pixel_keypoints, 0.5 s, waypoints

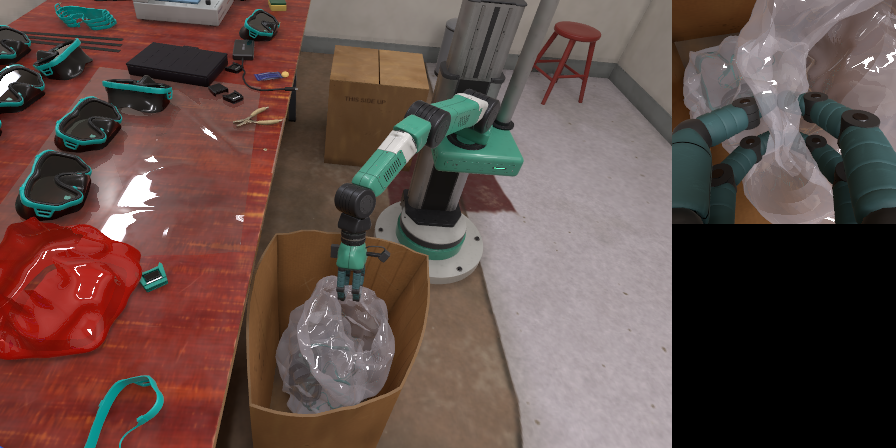R 36 182 1076, -3 94 35, -21 33 -92, 0, tips 18 -12 144, 18 2 142, -18 6 144, -18 -9 146. Camera 1373, 8 -71 -70

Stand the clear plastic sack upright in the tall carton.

R511555510509617509507623509t500517492i500477487m500474484r500529483
